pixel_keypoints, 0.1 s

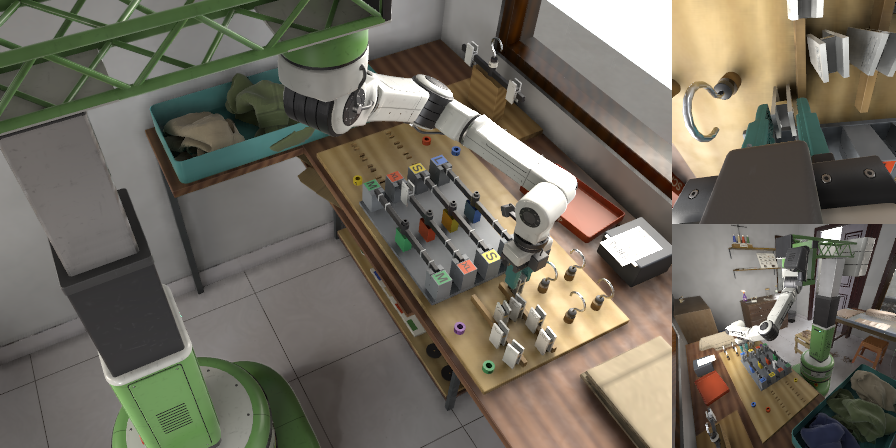R 401 119 1433, 2 67 74, -85 40 -34, 28. Base. Camera 1223, -2 -66 -75

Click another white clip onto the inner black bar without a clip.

R691526499683576496676582503 B500500500
